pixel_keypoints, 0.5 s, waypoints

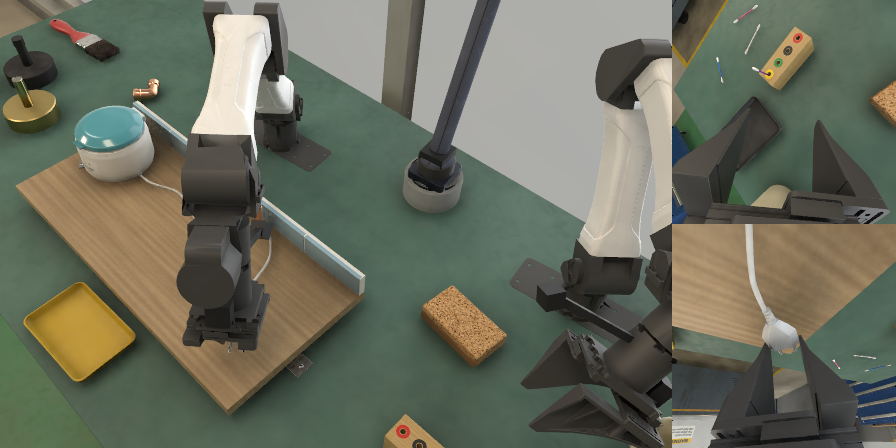R -129 146 797, -4 88 47, 100 6 -3, 34. L 228 202 700, -58 72 37, 16 -35 92, 75. Camera 734, 0 -66 -75

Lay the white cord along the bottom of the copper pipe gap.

R386570512372684508405689509 L774658500
